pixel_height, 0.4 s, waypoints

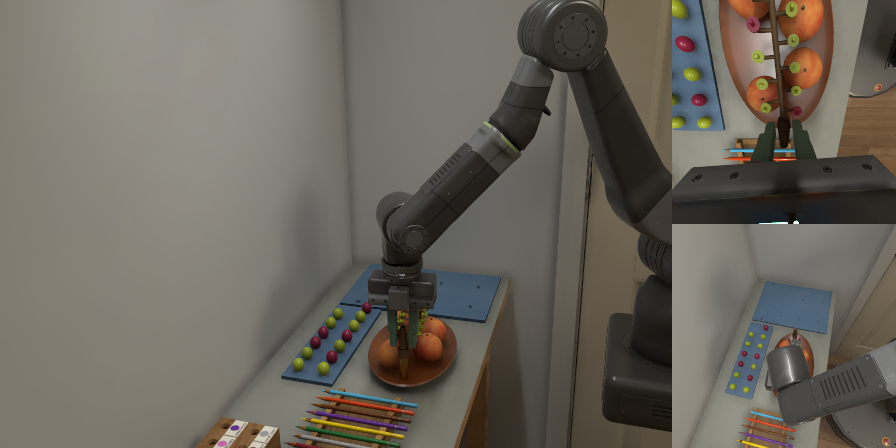R 88 613 1094, 0 100 0, 97 0 -26, 22. Camera 703, -2 34 94, 100 5 0

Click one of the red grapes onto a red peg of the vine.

R401312138500500500500
